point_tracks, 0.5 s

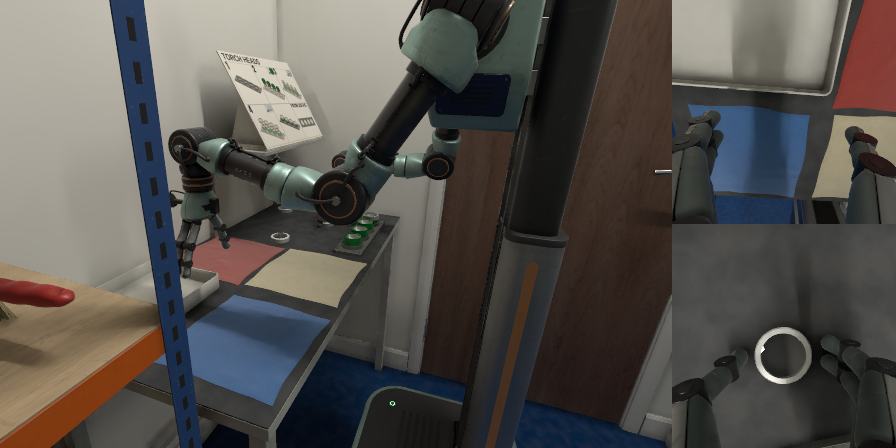R -36 -17 1355, -27 83 48, 46 -33 83, 78, tips 0 -48 146, 12 47 147, -12 48 146. L -283 68 786, -3 94 34, 32 -31 90, 126, tips 0 75 145, 12 -74 147, -12 -74 147. Base. Camera 1216, 3 -94 -34
0: (334.0, 190.2, 1.298)
1: (318.9, 222.6, 1.315)
2: (331.5, 214.4, 1.396)
3: (0.000, -0.048, 0.146)
4: (0.012, 0.047, 0.147)
5: (-0.012, 0.048, 0.146)
10: (199.0, 201.2, 0.746)
11: (224.3, 242.2, 0.852)
12: (181.0, 268.7, 0.721)
13: (0.000, 0.075, 0.145)
14: (0.012, -0.074, 0.147)
15: (-0.012, -0.074, 0.147)
base: (0.000, 0.000, 0.000)

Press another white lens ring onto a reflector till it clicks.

0: (331.7, 188.9, 1.303)
1: (320.1, 222.8, 1.313)
2: (330.0, 214.0, 1.398)
3: (0.000, -0.049, 0.146)
5: (-0.012, 0.047, 0.147)
10: (199.1, 201.3, 0.746)
11: (224.3, 242.2, 0.852)
12: (181.0, 268.7, 0.721)
